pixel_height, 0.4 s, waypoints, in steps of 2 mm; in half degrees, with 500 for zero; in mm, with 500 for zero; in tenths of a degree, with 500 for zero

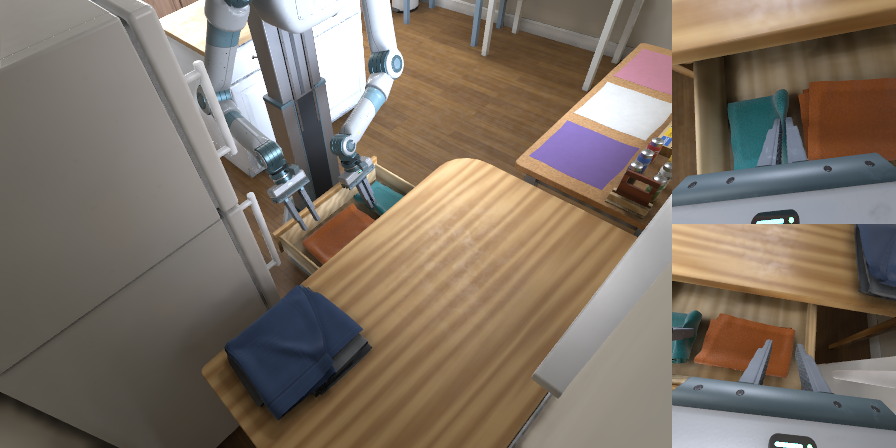R -219 1072 916, 37 85 -39, -72 0 -69, 44. L -14 1175 1073, 30 93 -20, -70 8 -71, 9. Base. Camera 1882, -9 76 64, 99 12 0

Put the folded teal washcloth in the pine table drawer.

R309221405 L369205348498502502496 B500500500
